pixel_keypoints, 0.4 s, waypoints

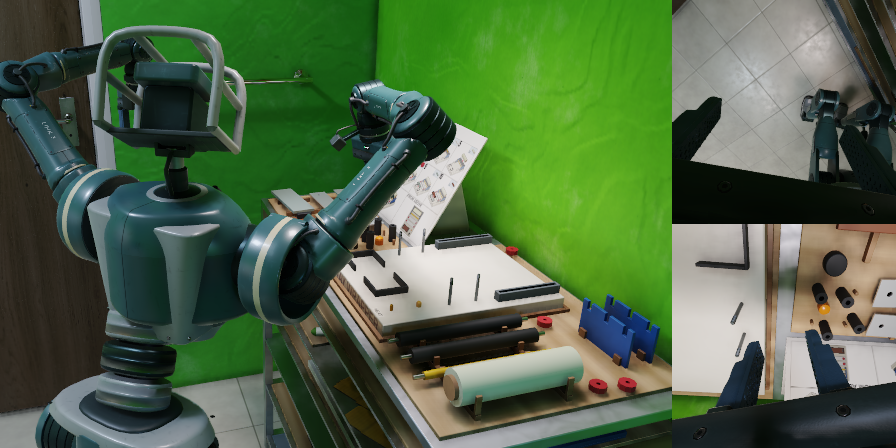R 98 -73 1455, 14 89 43, -58 -27 77, 40. L -458 -205 1609, -3 93 37, 86 21 -46, 110. Base. Camera 640, 3 -93 -37

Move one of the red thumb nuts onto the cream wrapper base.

R599409515615489514600477517 L305296500 B500500500
